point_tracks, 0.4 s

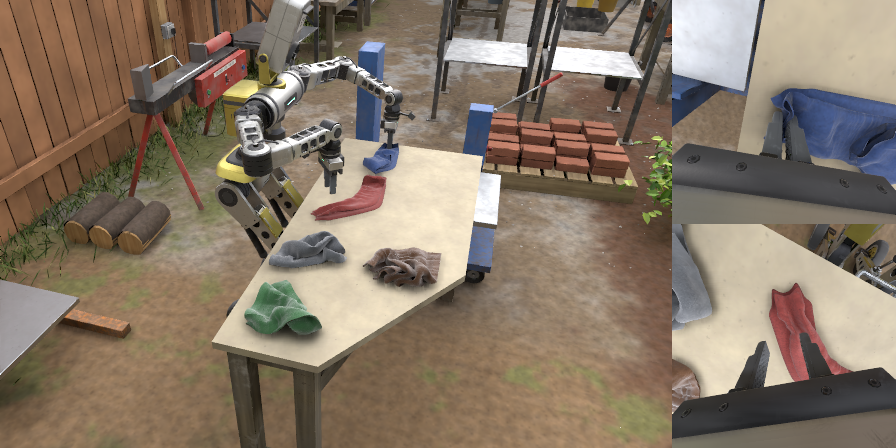R -20 -126 1835, -1 83 56, -35 -52 78, 40. L 233 -341 2346, -3 88 47, -21 45 -86, 6. Base. Camera 1803, 1 -83 -56
0: (329.2, 154.1, 1.768)
1: (332.2, 190.2, 1.811)
2: (326.1, 181.8, 1.858)
10: (390.8, 117.6, 2.289)
11: (388.4, 145.5, 2.335)
12: (389.1, 143.5, 2.357)
base: (0.000, 0.000, 0.000)

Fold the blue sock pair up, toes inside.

0: (329.3, 154.1, 1.768)
1: (332.3, 190.2, 1.811)
2: (326.2, 181.8, 1.858)
10: (390.8, 117.7, 2.286)
11: (388.2, 145.5, 2.333)
12: (388.9, 143.5, 2.355)
